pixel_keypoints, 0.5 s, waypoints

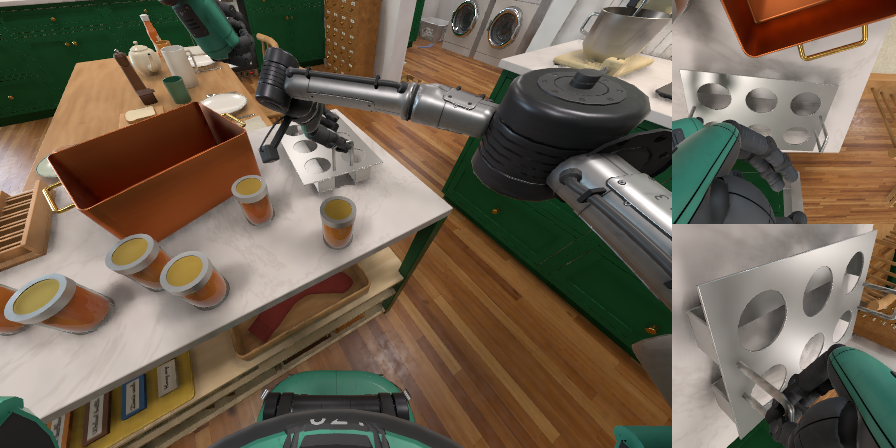R 21 -180 520, 81 25 53, -44 -34 83, 0, tips 14 43 123, 22 49 124, 4 55 125, -10 41 56, -22 41 51. L -182 -368 430, 37 -62 69, -13 -77 -63, 25, tips 15 -27 125, 23 -67 126, 6 -67 126, -10 -40 66, -21 -39 60. Base. Head 0 43. Camera 417, 0 -61 -79

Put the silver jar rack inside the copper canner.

R475366425525405432520404434t505529484i497484492m501485493r500502499l500500500 L354218499401193503408233495l500500500 B500500500
